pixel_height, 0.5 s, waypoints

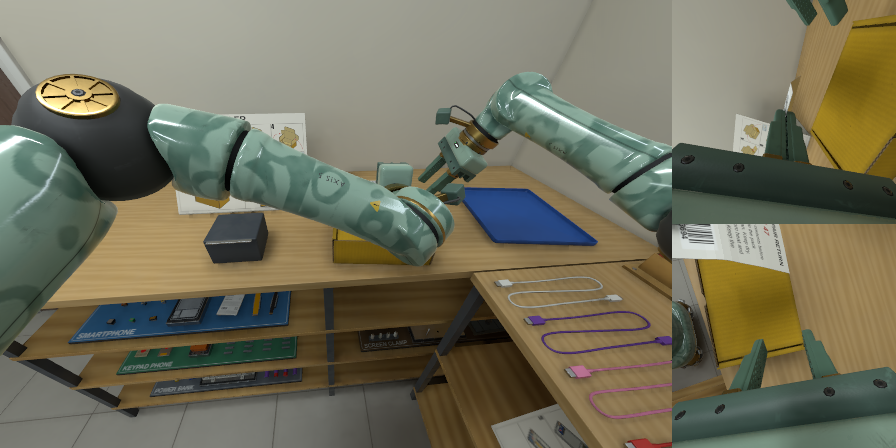R 216 249 482, -45 86 23, 3 -24 97, 44. L 92 212 409, 3 24 97, 0 97 -24, 0. Base. Head 0 37. Camera 414, 0 60 80, 100 0 0

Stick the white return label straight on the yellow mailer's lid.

R425184166500500500460 L383194179500500500501
